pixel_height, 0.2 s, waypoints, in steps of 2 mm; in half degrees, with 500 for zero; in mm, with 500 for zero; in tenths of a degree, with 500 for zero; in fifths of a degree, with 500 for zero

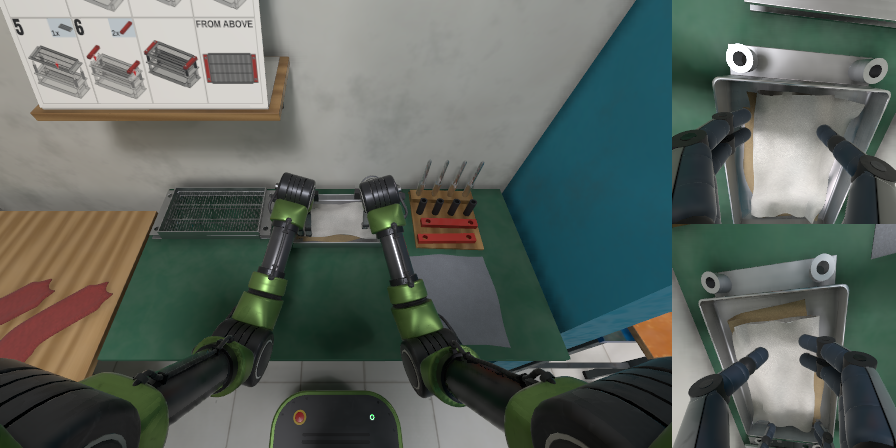R 94 706 523, 0 99 14, -1 14 -99, 33, tips 0 -26 146, 12 24 147, -12 24 147. L -89 730 525, 0 100 4, 1 -4 100, 72, tips 0 45 146, 12 -44 147, -12 -44 147. Base. Head 0 55. Camera 1573, 0 82 57, 100 0 0

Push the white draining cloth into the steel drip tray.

R367215434500500500501t500500500i500500500m500501500 L306221417500500500501t500500500i500500500m500500500 B500500500
